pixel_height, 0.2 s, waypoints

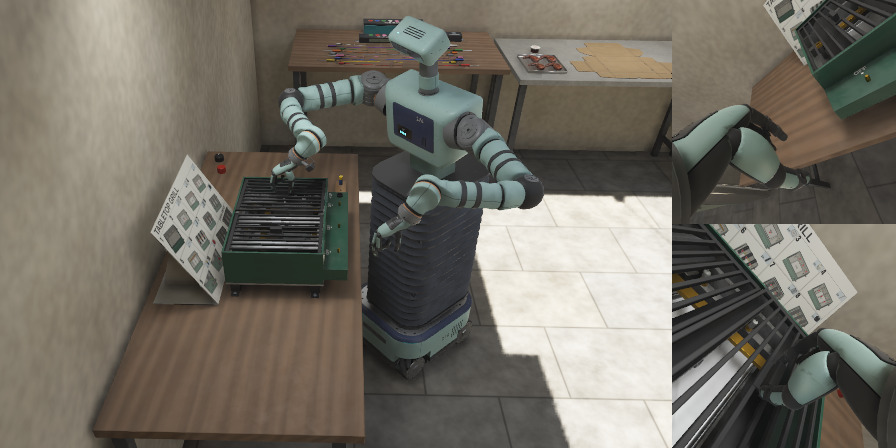R -166 1003 1549, -1 100 0, -100 -1 2, 19, tips 16 18 105, 17 60 105, 5 38 53. L 145 965 1190, 0 100 0, 94 0 34, 31, tips 13 -9 105, 12 -69 106, 5 -36 62. Base. Camera 1176, 1 59 81, 100 -1 0

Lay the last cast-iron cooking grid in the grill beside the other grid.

R282189170500500500485t502527491i499475491m500500501 L385249211500500500500t500500500i500500500m500500500 B500500500
